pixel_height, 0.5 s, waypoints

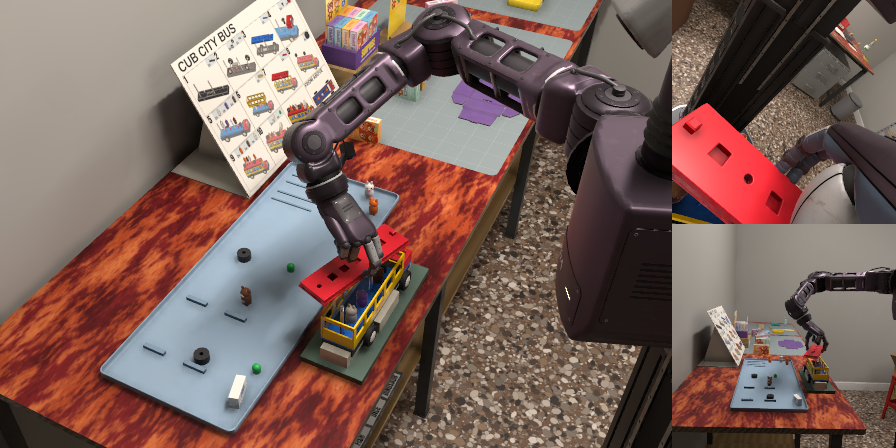R 35 837 873, -1 100 0, 69 1 -73, 49, tips 12 8 104, 20 69 105, 5 69 105, -8 35 47, -18 35 43. Base. Camera 987, 0 66 75, 100 0 0

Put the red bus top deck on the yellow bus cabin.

R364260146500462499485t501523496i499488498m500488497r500499501l500500500 B500500500
